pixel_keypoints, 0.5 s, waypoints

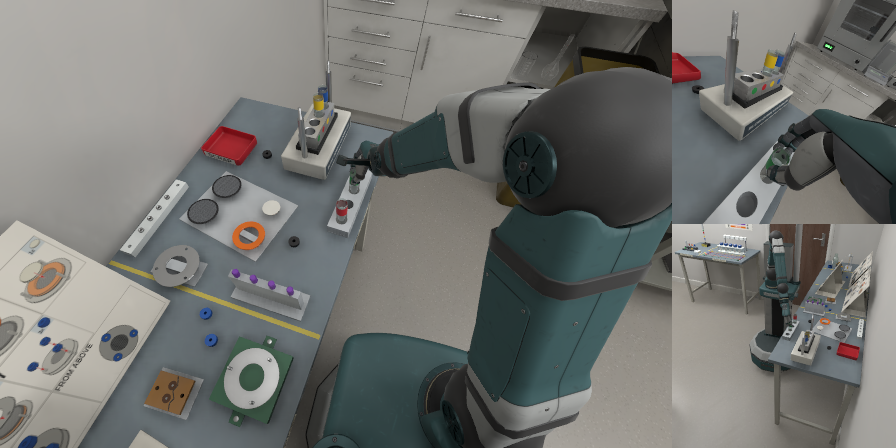R 49 -122 772, -30 46 83, 16 -84 52, 20, tips 15 29 124, 24 63 126, 6 64 125. Base. Camera 1462, 0 -53 -85

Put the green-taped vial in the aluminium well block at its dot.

R539369480519425487519414478t501512497i499494498m500493498 B500500500
